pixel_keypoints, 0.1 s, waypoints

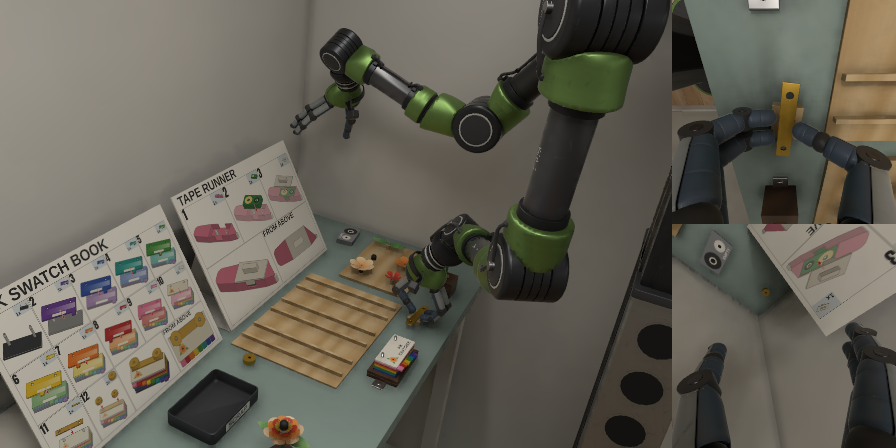R -33 -230 1640, -46 65 61, -82 -4 -57, 126, tips 0 -75 146, 12 74 147, -12 74 147. L 182 203 1480, -9 89 46, -83 -32 45, 16, tips 0 17 129, 12 -16 130, -12 -16 130. Base. Camera 1675, 9 -88 -46

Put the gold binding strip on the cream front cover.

R509303501510365500461353501t500500500i500500500m500500500 L589566501576632499586639502t500496500i500504500m500504500 B501499500
